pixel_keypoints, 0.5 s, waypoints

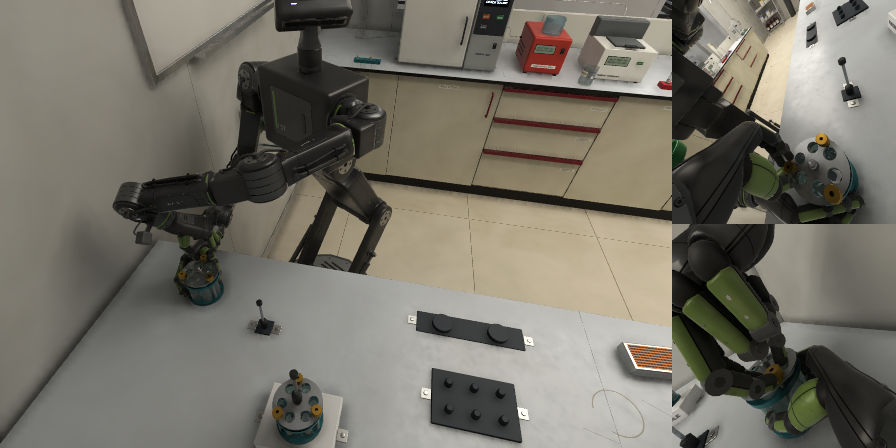R -347 157 974, 43 83 -35, -85 25 -46, 72, tips 15 10 125, 21 103 125, 4 91 126, -13 93 122, -27 93 108. L -343 80 957, -2 73 68, -95 20 -23, 14, tips 14 -31 124, 24 -60 125, 6 -59 125, -11 -43 56, -22 -42 51. Base. Camera 824, 1 -73 -69

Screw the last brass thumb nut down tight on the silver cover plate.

R355530499382581496353595503t501525497i502488503m499491498r500497500l500500500 L355492498363553485371534511t501505500i500494500m500493500r500503508l500502506 B500500500
